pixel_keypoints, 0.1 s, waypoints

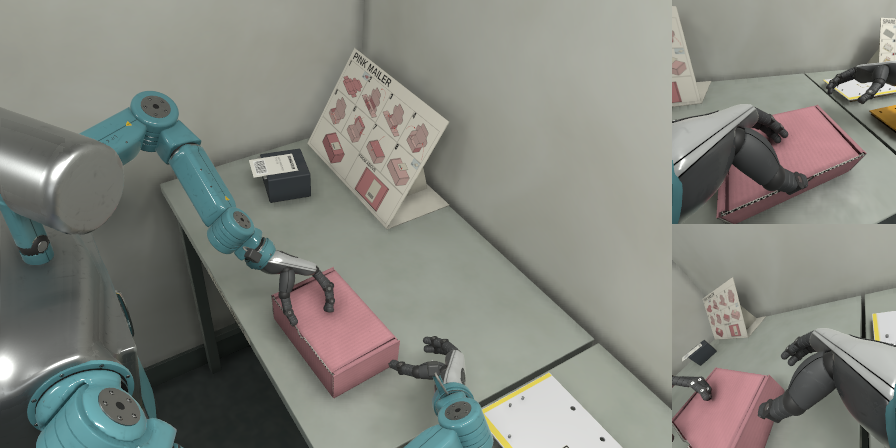R 139 234 1134, -65 -12 75, 74 -28 61, 74, tips 14 3 125, 21 92 125, 4 91 125. L -49 171 1226, 27 96 6, -85 26 -46, 63, tips 15 -9 125, 21 -86 126, 5 -87 125. Base. Camera 1037, 0 -75 -66

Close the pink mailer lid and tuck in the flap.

R629722500557710499594676502t500500500i500500500m500500500 L457541500454639499493617501t500502500i500499500m499502500 B500500500
